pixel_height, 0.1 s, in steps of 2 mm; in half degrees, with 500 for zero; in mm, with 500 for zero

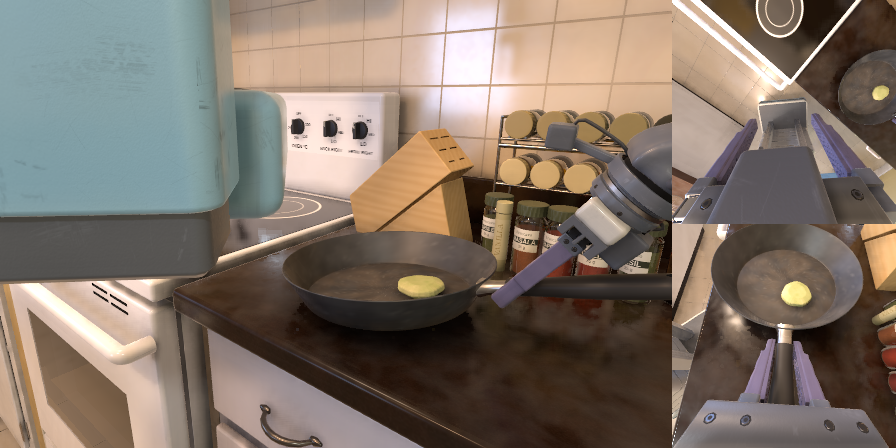R 193 203 438, -45 79 41, 67 -1 75, 25. L -281 -75 551, 0 100 0, 100 0 10, 80. Camera 1176, 0 28 96, 100 0 0

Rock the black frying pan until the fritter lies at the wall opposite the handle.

R502249509493499487475 L093026626
